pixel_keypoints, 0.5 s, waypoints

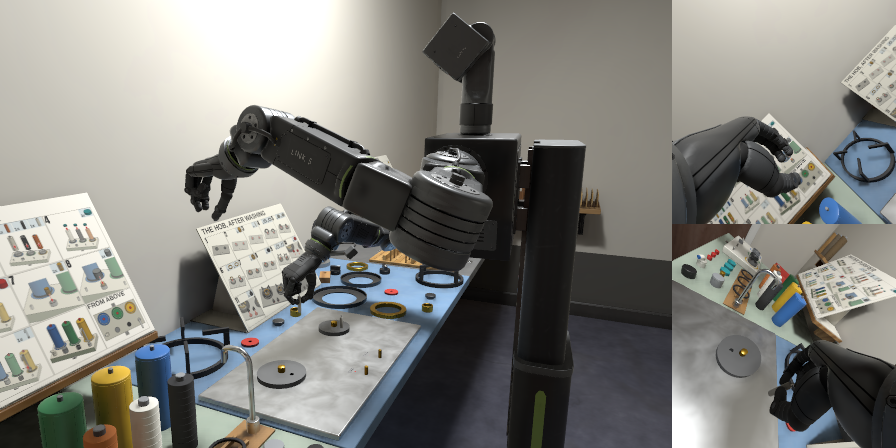R -86 182 1144, -7 97 22, -80 8 -60, 0, tips 15 29 90, 16 45 92, 5 37 55, -9 35 49, -18 34 45. L -213 -25 848, -28 87 40, 76 46 -47, 22, tips 13 -22 104, 20 -56 105, 5 -56 105, -8 -34 55, -18 -33 50. Base. Camera 555, 0 -98 -21

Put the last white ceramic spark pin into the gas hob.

R458595411457676413451679409t500503499i501496498m500500500r500500500l500500500 L387377500380484501367469499t500500500m500500499r500500500l500500500 B500500500
